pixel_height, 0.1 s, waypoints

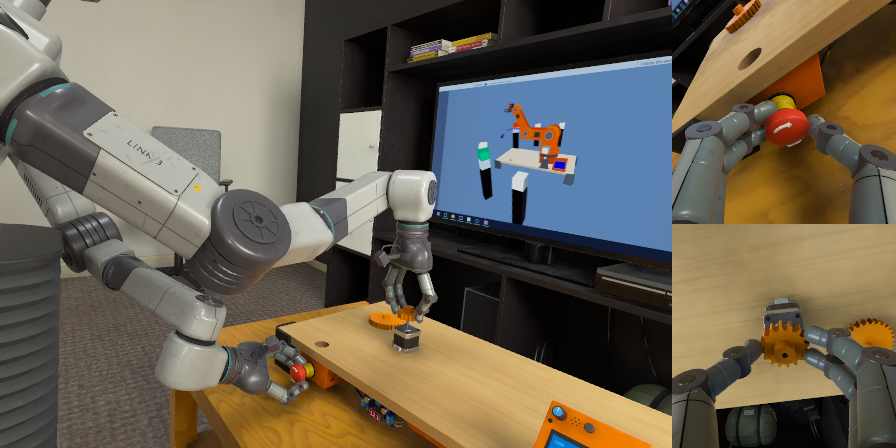R 161 286 789, 6 100 5, -56 -1 83, 36, tips 0 -27 145, 12 26 146, -12 25 146. L -49 410 751, 69 37 62, 35 57 -74, 26, tips 0 27 145, 12 -14 147, -12 -18 147. Camera 447, 1 16 99, 100 -6 0

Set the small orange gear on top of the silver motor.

R408309160500500500486t500501500i500500501m500500501 L296372035499501500486t500485495i500514495m500512496
